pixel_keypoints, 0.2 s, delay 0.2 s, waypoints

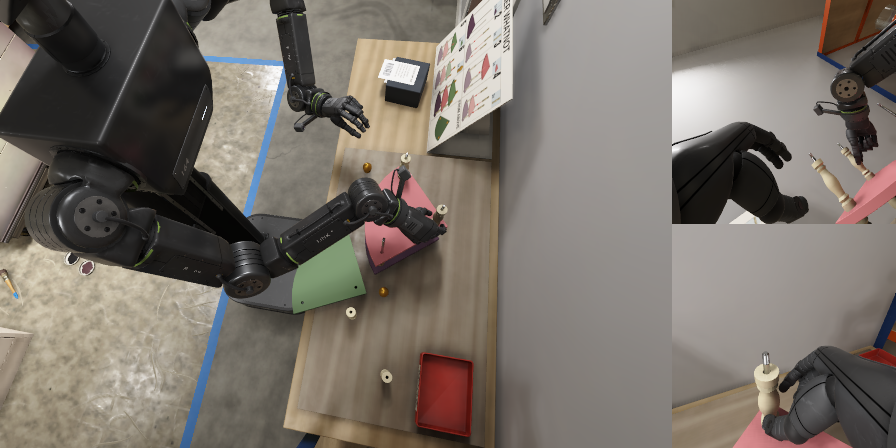R 227 -9 787, 56 -12 82, 61 72 -31, 17, tips 13 19 104, 13 60 105, 5 36 62, -8 34 55, -18 33 50. L 60 -233 855, 77 63 10, -22 11 97, 40, tips 13 -13 105, 20 -66 105, 5 -66 106, -9 -34 55, -18 -33 50. Base. Camera 941, -8 -34 -94

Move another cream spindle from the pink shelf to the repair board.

R580502517595484512604499515t499503500i499497500m500500501r500500500l500500500 L486311500520365496527354504t500500500i500500500m500500500r500500499l500499499 B500499500
